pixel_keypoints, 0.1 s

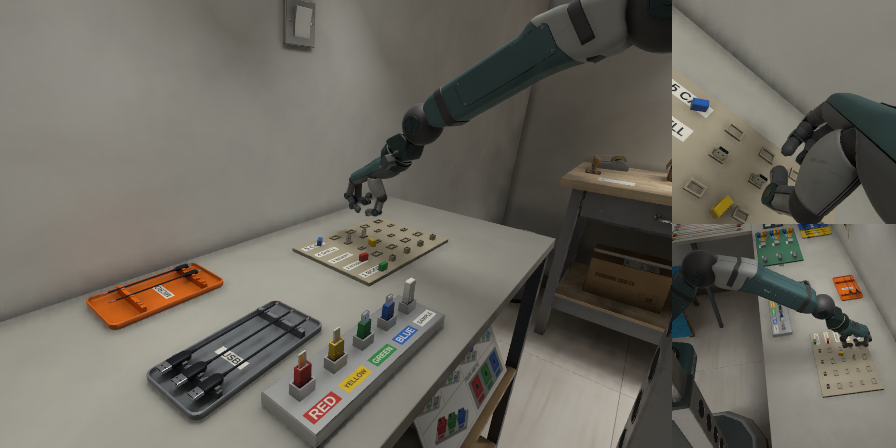R 61 -19 834, -5 94 34, -69 -28 66, 6, tips 17 32 107, 18 62 108, 7 44 74. Base. Camera 328, 5 -94 -35

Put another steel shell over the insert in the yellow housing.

R531423517531503520524499514t500500500i500500500m500500500 B500500500
